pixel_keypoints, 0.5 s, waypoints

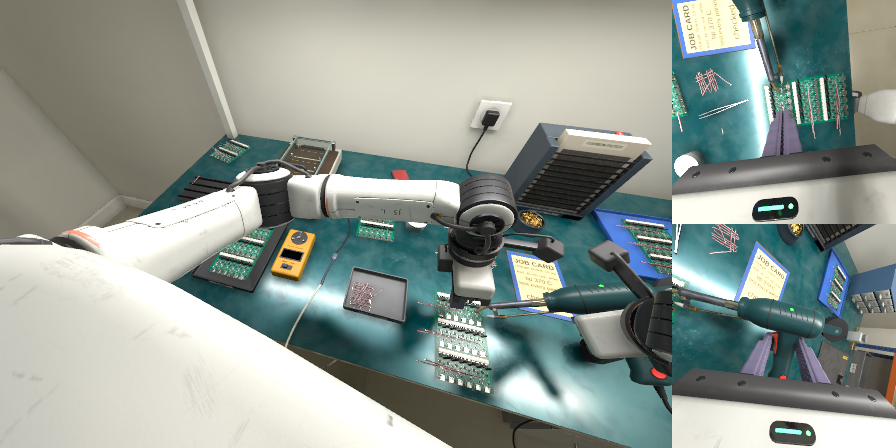R 450 161 386, 59 28 76, 80 -36 -49, 44. L 241 152 482, 22 68 70, -25 73 -63, 1. Base. Head 27 50. Camera 519, 0 -64 -76

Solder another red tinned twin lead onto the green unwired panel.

R809653497756652495806644501 L634575526626631518625612525 B500500500 E499500
